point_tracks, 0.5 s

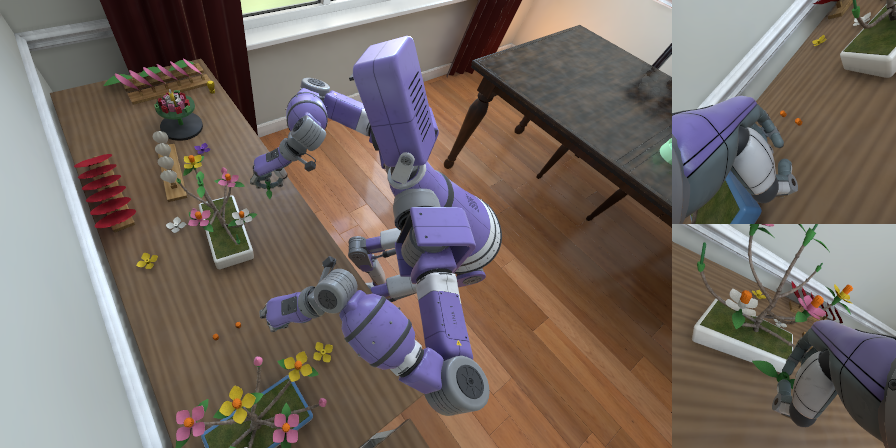R -201 -107 1004, -16 56 81, -97 5 -23, 1, tips 17 34 106, 18 58 108, 7 43 70, -10 40 63. L -126 230 824, -11 56 82, 99 -2 15, 9, tips 17 -30 106, 18 -64 107, 7 -43 74, -10 -41 66. Base. Camera 923, 11 -55 -83
0: (266.9, 157.8, 0.906)
1: (270.7, 186.8, 1.006)
2: (263.3, 187.0, 1.001)
3: (0.017, 0.034, 0.106)
4: (0.018, 0.058, 0.108)
5: (0.007, 0.043, 0.070)
6: (-0.010, 0.040, 0.063)
10: (282.1, 299.4, 0.726)
11: (289.1, 317.4, 0.827)
12: (277.1, 318.2, 0.822)
13: (0.017, -0.030, 0.106)
14: (0.018, -0.064, 0.107)
15: (0.007, -0.043, 0.074)
16: (-0.010, -0.041, 0.066)
base: (0.000, 0.000, 0.000)

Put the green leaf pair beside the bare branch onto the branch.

0: (255.1, 167.5, 0.797)
1: (260.5, 199.0, 0.897)
2: (252.6, 197.8, 0.895)
3: (0.017, 0.035, 0.106)
4: (0.018, 0.056, 0.107)
5: (0.007, 0.044, 0.071)
10: (282.1, 299.6, 0.726)
11: (289.2, 317.6, 0.827)
12: (277.0, 318.4, 0.822)
14: (0.017, -0.065, 0.108)
15: (0.007, -0.043, 0.073)
